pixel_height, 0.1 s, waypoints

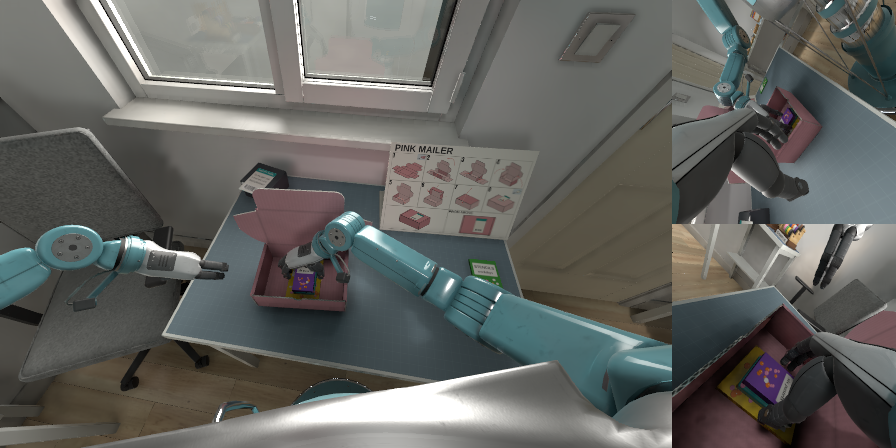R -86 615 291, 0 100 0, -100 0 7, 71, tips 15 4 124, 21 89 126, 4 90 125. L -299 508 245, 1 94 34, -100 -1 3, 62, tips 15 -8 125, 21 -86 125, 4 -85 125. Base. Camera 654, 0 80 60, 100 0 0

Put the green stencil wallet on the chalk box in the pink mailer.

R303268077500500500503t500497500i500503500m500503500 L202272146500500500501t500500500i500500500m500500500 B500499501
